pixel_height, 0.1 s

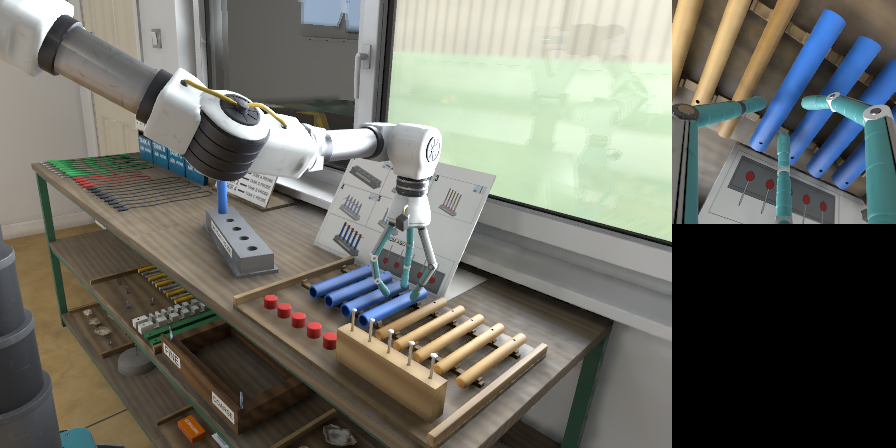R 151 452 877, 0 100 0, -68 0 73, 46, tips 0 -30 199, 26 14 199, -25 15 199. Base. Camera 509, 1 34 94, 100 -4 0

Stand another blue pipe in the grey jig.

R400297037500500500501t500500500i500500500m500500500 B500500500
